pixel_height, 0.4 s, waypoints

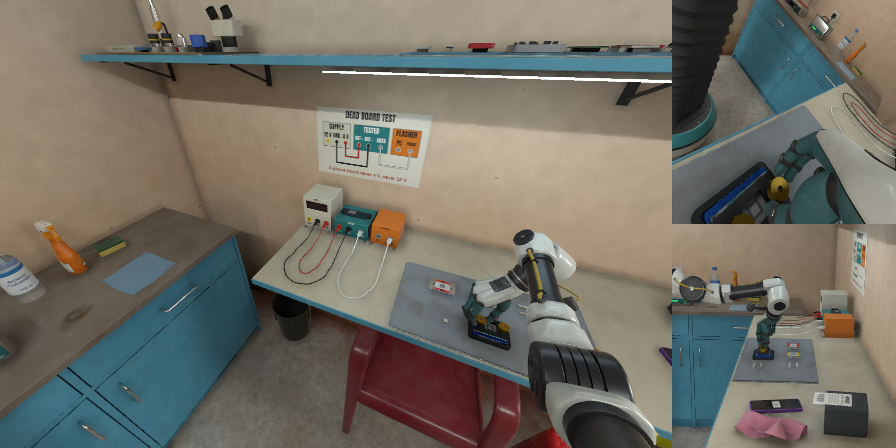R 392 603 423, -1 100 0, -100 -1 0, 28, tips 15 25 125, 24 68 125, 7 69 125, -10 40 66, -22 39 59. Base. Camera 653, 0 57 82, 100 0 0

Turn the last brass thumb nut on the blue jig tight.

R481318050500500499495t500505499i500497500m500496500r500500500l500500500 B500500500
